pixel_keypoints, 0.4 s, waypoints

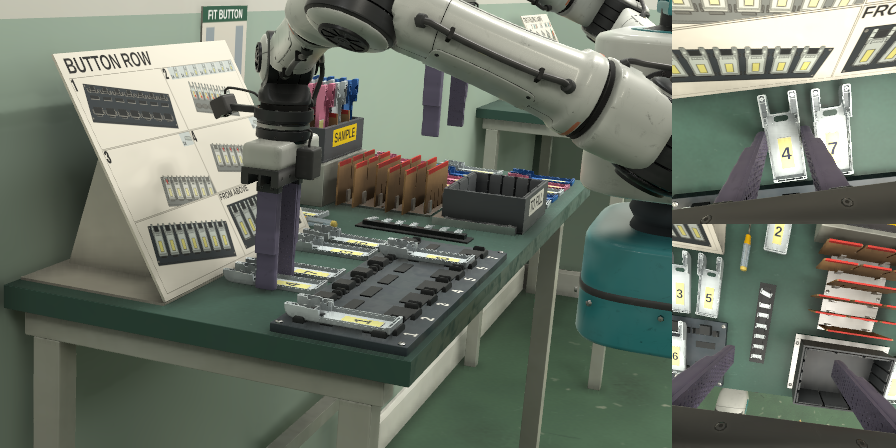R 161 -151 1671, -6 97 22, 36 -19 91, 128. L -73 60 1352, -6 97 22, 33 -19 92, 45. Base. Camera 379, 6 -97 -22

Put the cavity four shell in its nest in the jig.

R613227500 L445411498449549496429566500
